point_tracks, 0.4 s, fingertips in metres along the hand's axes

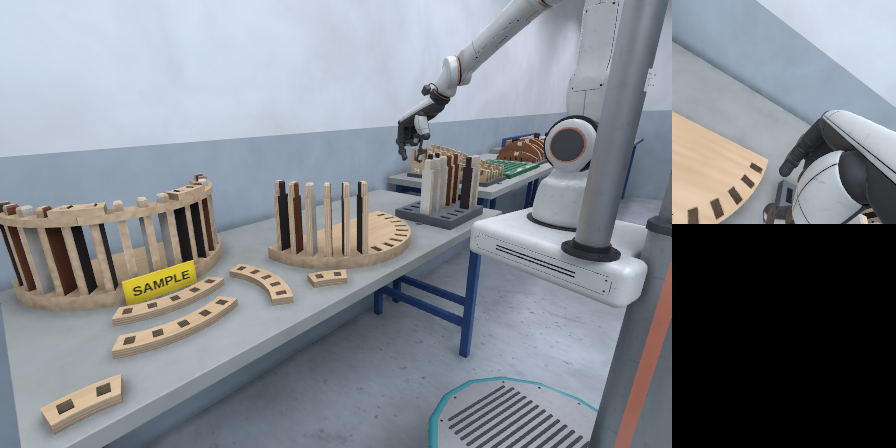R 259 -233 1189, 1 95 31, -60 -25 76, 24, tips 21 35 176, 21 99 178, 9 62 105, -14 57 94, -30 56 85. Base. Camera 402, -2 -95 -31
0: (412.9, 118.1, 1.151)
1: (415.7, 155.4, 1.172)
2: (405.9, 154.2, 1.205)
3 thumb: (0.021, 0.035, 0.176)
4 index: (0.021, 0.099, 0.178)
5 middle: (0.009, 0.062, 0.105)
6 ring: (-0.014, 0.057, 0.094)
7 little: (-0.030, 0.056, 0.085)
base: (0.000, 0.000, 0.000)

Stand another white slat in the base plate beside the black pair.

0: (425.2, 117.6, 1.227)
1: (427.8, 152.5, 1.250)
2: (417.8, 151.5, 1.281)
4 index: (0.021, 0.098, 0.178)
5 middle: (0.009, 0.061, 0.105)
6 ring: (-0.014, 0.057, 0.093)
